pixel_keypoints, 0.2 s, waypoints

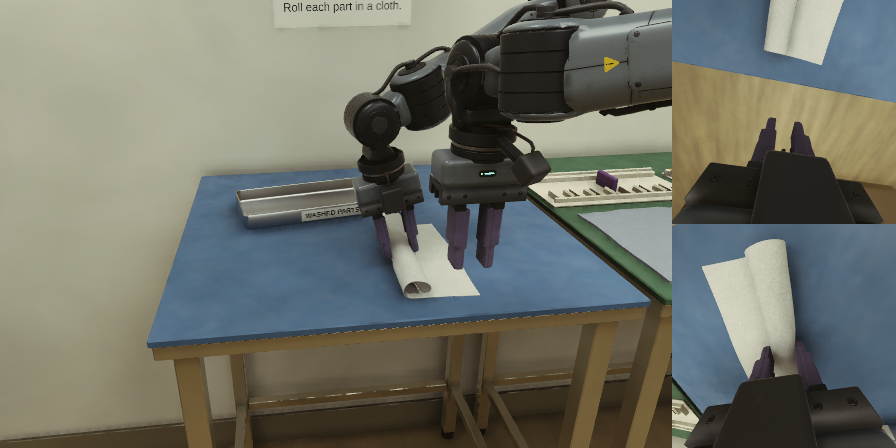R 101 34 854, 24 88 42, -96 26 0, 32. L 157 35 627, 1 91 41, 99 -6 10, 24. Base. Camera 405, -2 -91 -41

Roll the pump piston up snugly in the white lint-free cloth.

R573421503575529502550528496 L642396500650542500614545500 B500500500
